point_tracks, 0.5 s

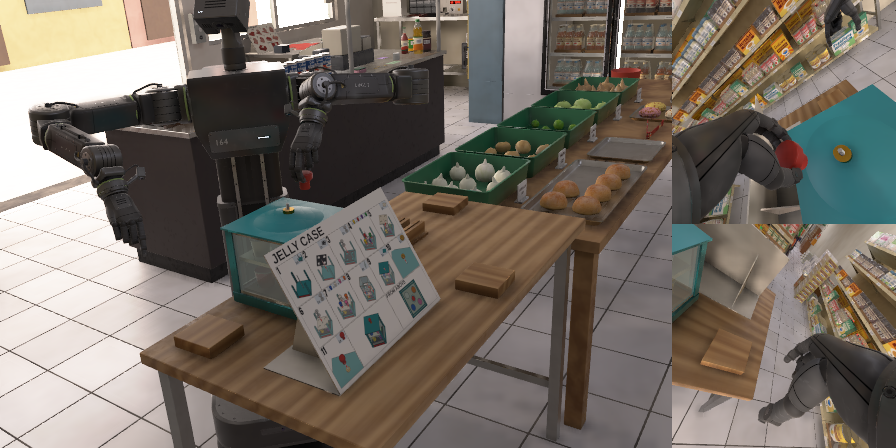R -430 47 1416, 8 92 37, 56 27 -78, 46, tips 12 -1 104, 13 79 106, 5 36 62, -8 33 55, -18 33 50. L -74 -113 1506, 8 92 37, 35 -38 86, 33, tips 13 -16 104, 21 -62 105, 5 -62 105, -8 -35 47, -18 -35 43. Base. Camera 763, -8 -93 -37
0: (125.3, 192.6, 1.372)
1: (131.4, 240.5, 1.442)
2: (141.3, 249.4, 1.391)
3: (0.012, -0.001, 0.104)
4: (0.013, 0.079, 0.106)
5: (0.005, 0.036, 0.062)
6: (-0.008, 0.033, 0.055)
7: (-0.018, 0.033, 0.050)
10: (297.5, 122.5, 1.461)
11: (307.3, 170.2, 1.529)
12: (298.3, 177.4, 1.483)
13: (0.013, -0.016, 0.104)
14: (0.021, -0.062, 0.105)
15: (0.005, -0.062, 0.105)
16: (-0.008, -0.035, 0.047)
17: (-0.018, -0.035, 0.043)
base: (0.000, 0.000, 0.000)

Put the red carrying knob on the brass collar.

0: (125.3, 192.6, 1.372)
1: (131.3, 240.4, 1.442)
2: (141.3, 249.4, 1.391)
3: (0.012, 0.000, 0.104)
6: (-0.008, 0.034, 0.055)
10: (278.0, 135.7, 1.496)
11: (287.5, 182.8, 1.556)
12: (279.5, 188.0, 1.525)
13: (0.014, -0.030, 0.102)
14: (0.019, -0.055, 0.104)
15: (0.005, -0.054, 0.103)
